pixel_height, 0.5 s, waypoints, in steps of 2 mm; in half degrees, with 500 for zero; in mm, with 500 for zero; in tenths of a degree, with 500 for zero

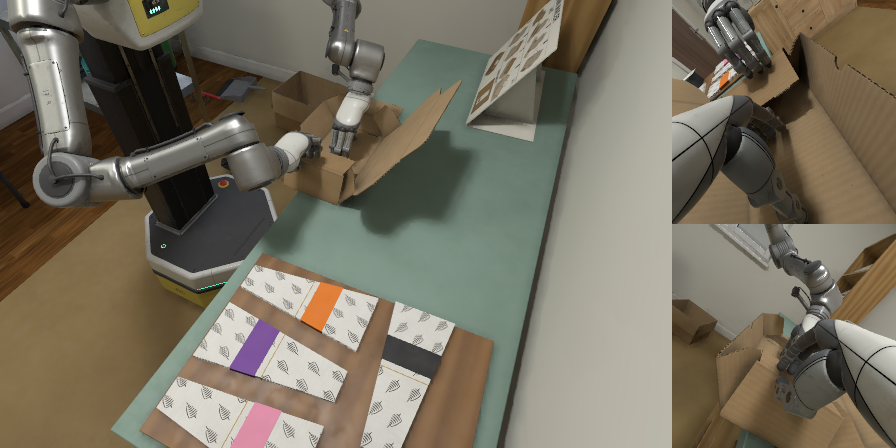R -84 654 741, 20 91 37, 42 -42 80, 15, tips 19 50 125, 24 79 134, 7 83 134, -11 89 131. L 24 709 874, 1 100 -2, 39 2 92, 99, tips 9 6 134, 25 -108 135, 5 -110 134, -11 -109 131. Base. Camera 1525, 0 76 65, 100 0 0

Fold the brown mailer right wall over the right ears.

R300165434500500501540t494466509i501508501m500503502r500497500 L343146408502501501498t500498500i500501500m502502501 B500500500
